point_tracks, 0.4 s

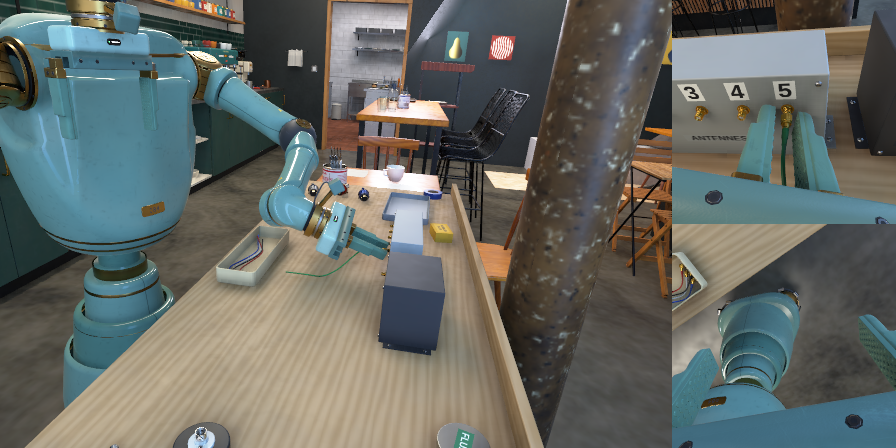R -309 -137 588, -5 94 35, -50 28 -82, 110. L 88 49 837, 91 40 9, -19 61 -77, 16. Base. Camera 1255, 5 -94 -35
0: (99.9, 29.3, 0.546)
1: (152.0, 120.5, 0.641)
2: (64.0, 128.6, 0.534)
10: (324.1, 223.7, 0.827)
11: (378.6, 254.0, 0.824)
12: (380.6, 242.2, 0.851)
base: (0.000, 0.000, 0.000)

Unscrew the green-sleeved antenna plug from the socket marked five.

0: (99.8, 29.2, 0.546)
1: (152.0, 120.3, 0.641)
2: (64.1, 128.5, 0.534)
10: (320.4, 238.2, 0.808)
11: (378.2, 257.1, 0.832)
12: (380.2, 239.4, 0.839)
